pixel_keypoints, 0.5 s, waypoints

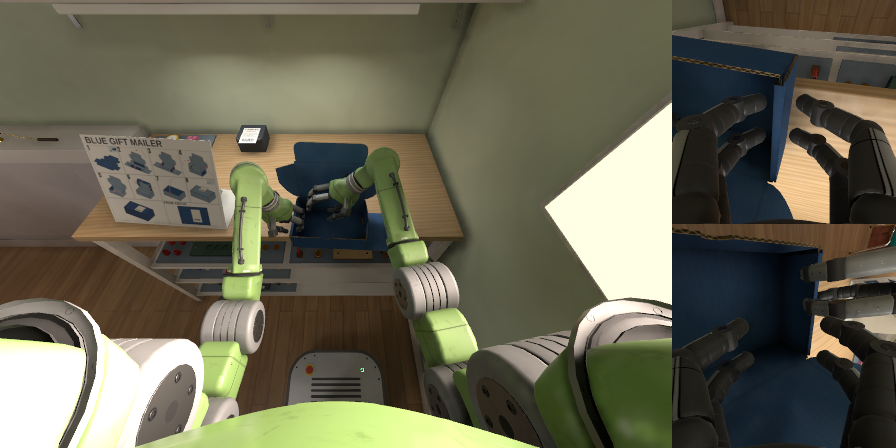R -49 -49 723, -65 39 65, -76 -37 -53, 65, tips 18 -39 147, 18 41 147, -18 41 147, -18 -39 147. L -148 3 736, 20 40 89, -98 13 17, 26, tips 18 18 145, 18 -24 145, -18 -26 145, -18 13 145. Base. Head 0 55. Camera 1540, 0 -57 -82

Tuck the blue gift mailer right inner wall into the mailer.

R550451434530489442511475451t500499500i500499500m500500500r500499500 L461445494456481486483480490t500522502i500480502m500482501r500526502 B500500500 E499500
